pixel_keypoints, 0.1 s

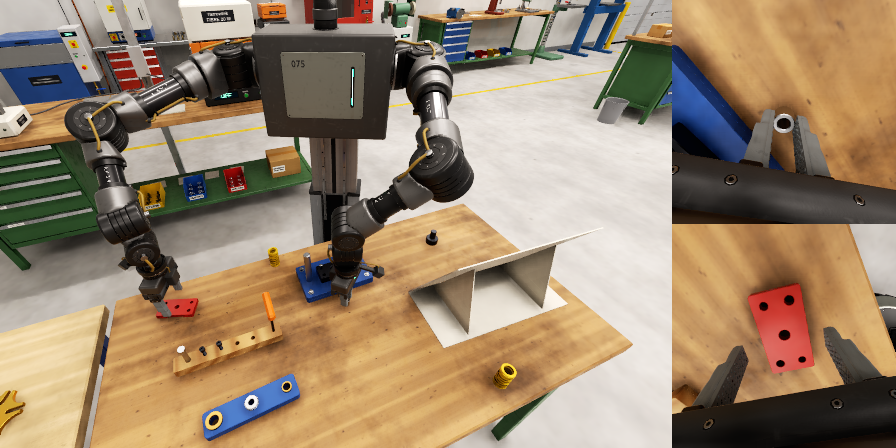R -467 214 878, 1 77 64, -5 -64 77, 79. L 30 216 899, 1 76 65, -40 60 -70, 21. Base. Camera 1624, -1 -76 -64

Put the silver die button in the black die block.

R320569500 L510560487508606496510598480 B500500500
